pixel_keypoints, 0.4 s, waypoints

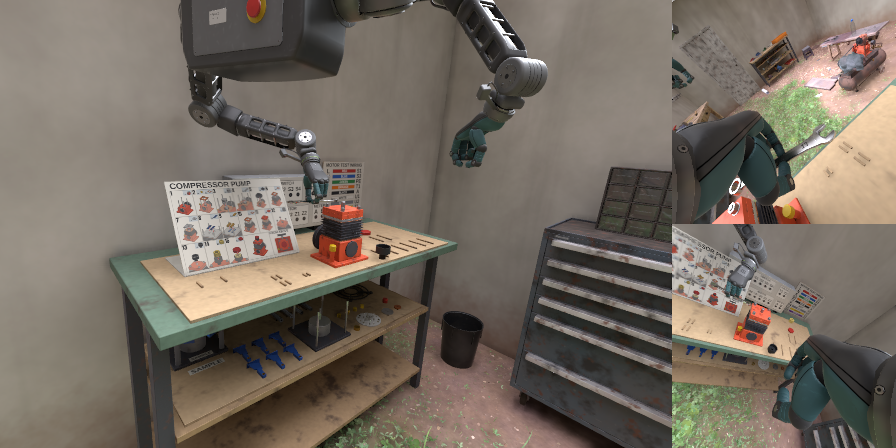R 314 -134 803, -7 97 24, -29 -25 92, 7, tips 17 31 106, 18 62 107, 7 44 74, -10 40 66. L -74 -61 1052, -6 98 19, -50 -19 85, 2, tips 18 -34 106, 19 -57 107, 7 -45 62, -10 -43 55. Base. Camera 425, 6 -97 -24

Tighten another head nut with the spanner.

R635341500629418504624416496t500500500i500500500m500500499r500500500 L476414508473470503477470514t500493496i502507496m500500500r500500500 B500500500
